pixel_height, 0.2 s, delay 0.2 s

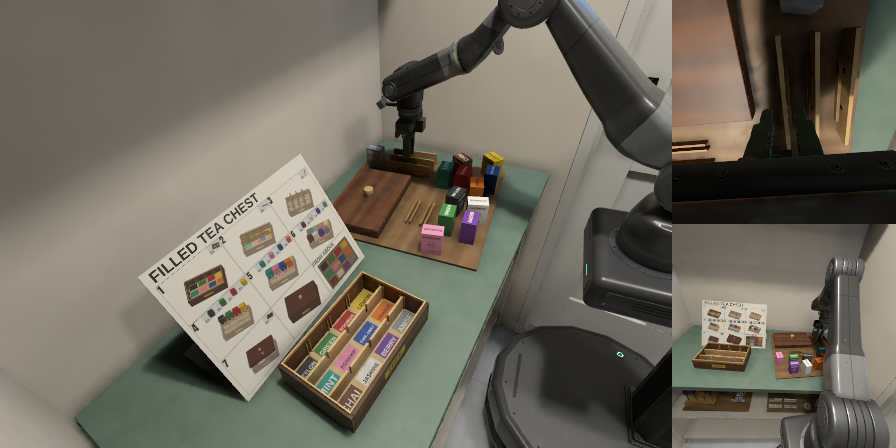R 160 579 1006, 0 100 0, 46 0 89, 21. Base. Camera 667, -7 64 77, 99 11 0

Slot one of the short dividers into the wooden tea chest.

R407164045 B500500500
